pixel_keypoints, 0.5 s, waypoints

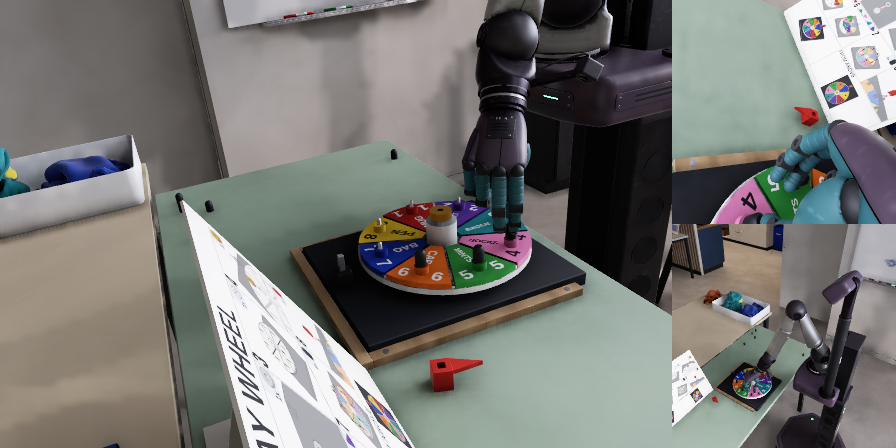R 229 -10 726, 12 89 45, -35 46 -82, 26, tips 15 26 124, 24 67 125, 7 67 125, -10 40 66, -21 39 59. Base. Camera 448, -12 -89 -45

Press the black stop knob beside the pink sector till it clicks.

R671377508671491510667518506t499499500i500501500m500500500r500500500l500500500 B500500500
